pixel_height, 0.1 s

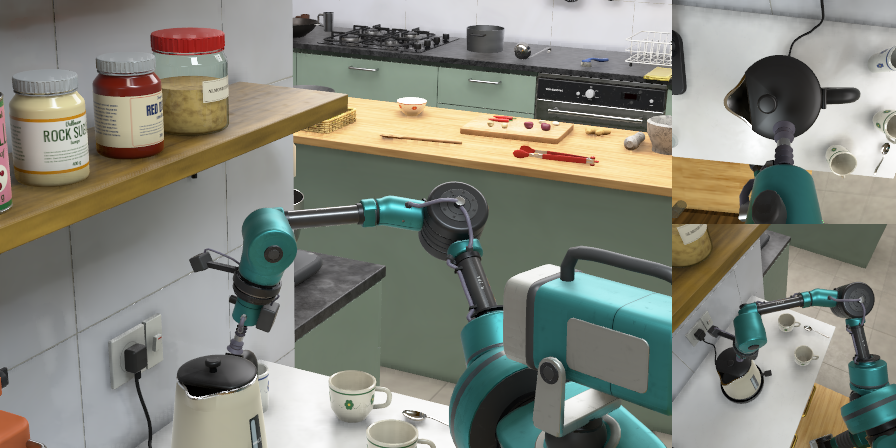R -144 695 1498, -30 95 11, 17 -6 98, 0. Camera 949, 0 32 95, 100 -1 0

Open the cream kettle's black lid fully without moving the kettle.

R233357241493500484500
